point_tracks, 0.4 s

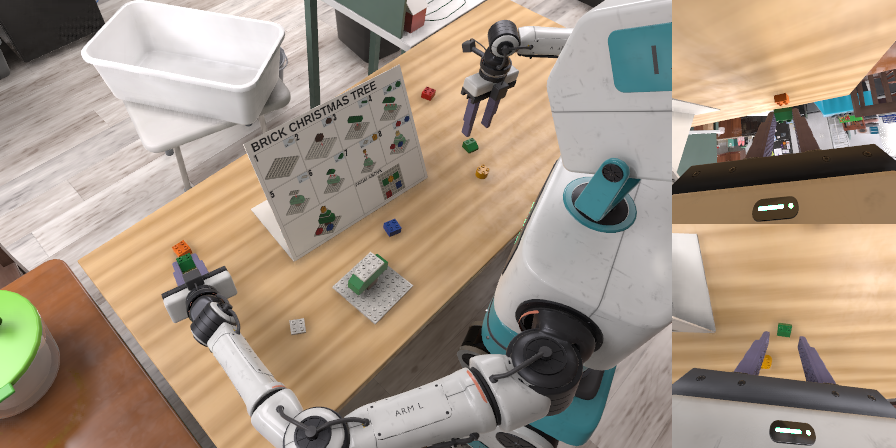R 365 -254 1304, 0 58 82, 87 -41 29, 54. L -320 87 1079, -43 -33 84, -87 40 -29, 31. Base. Camera 1001, 0 -58 -82
0: (486.8, 88.5, 1.206)
1: (464.2, 130.3, 1.293)
2: (486.5, 120.3, 1.315)
10: (196.9, 288.1, 0.978)
11: (174.5, 268.5, 1.071)
12: (197.1, 258.6, 1.086)
base: (0.000, 0.000, 0.000)

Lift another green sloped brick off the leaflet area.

0: (486.8, 88.5, 1.206)
1: (464.2, 130.3, 1.293)
2: (486.6, 120.3, 1.315)
10: (221.6, 287.9, 0.974)
11: (204.5, 264.9, 1.073)
12: (213.3, 261.0, 1.078)
